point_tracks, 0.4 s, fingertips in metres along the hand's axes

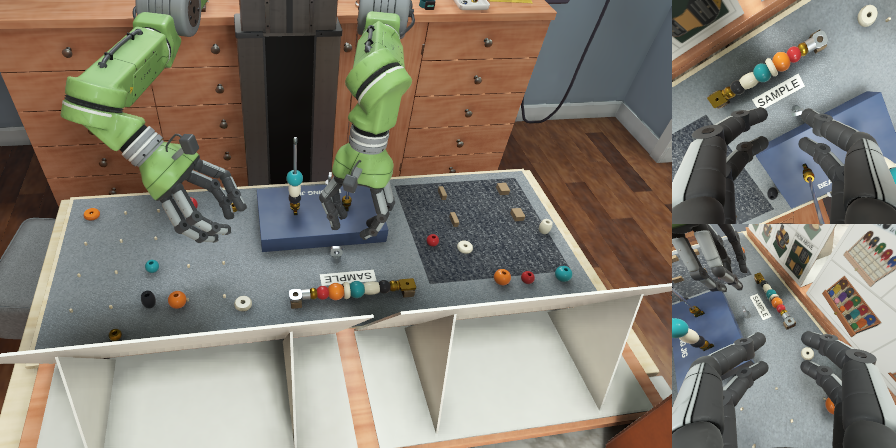R -178 -7 844, 67 66 34, -31 67 -67, 38, tips 18 -27 147, 18 27 147, -18 27 147, -18 -27 147. L 31 -4 909, -12 80 59, -93 -30 21, 35, tips 18 26 147, 18 -26 146, -18 -26 146, -18 26 147. Base. Camera 757, 6 -70 -71
0: (164.9, 166.2, 0.804)
1: (231.7, 206.8, 0.864)
2: (215.3, 230.6, 0.825)
3 thumb: (0.018, -0.027, 0.147)
4 index: (0.018, 0.027, 0.147)
5 middle: (-0.018, 0.027, 0.147)
6 ring: (-0.018, -0.027, 0.147)
10: (363.5, 160.4, 0.838)
11: (337.8, 216.2, 0.915)
12: (368.1, 225.7, 0.903)
13 thumb: (0.018, 0.026, 0.147)
14 index: (0.018, -0.026, 0.146)
15 middle: (-0.018, -0.026, 0.146)
16 ring: (-0.018, 0.026, 0.147)
base: (0.000, 0.000, 0.000)

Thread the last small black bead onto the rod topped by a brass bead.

0: (180.9, 212.5, 0.830)
1: (248.3, 252.2, 0.862)
2: (227.0, 276.0, 0.825)
10: (384.5, 153.1, 0.866)
11: (350.6, 209.6, 0.929)
12: (377.7, 223.2, 0.910)
